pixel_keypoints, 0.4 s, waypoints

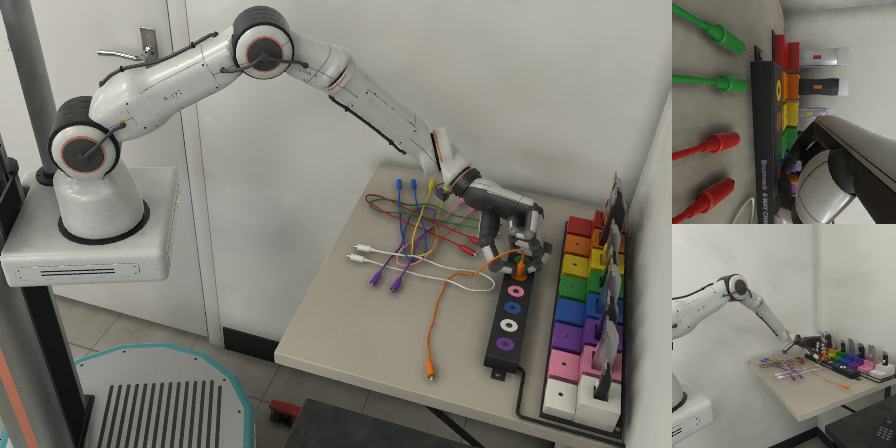R 350 98 1340, 7 96 -27, 100 -9 -5, 0, tips 23 54 154, 26 80 157, 9 64 89, -15 61 80, -31 59 73. Base. Camera 919, 2 -79 -61

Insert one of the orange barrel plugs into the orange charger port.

R674481497677572497688572497t500498500i500501500m500499500r500500499l501500499 B500500500
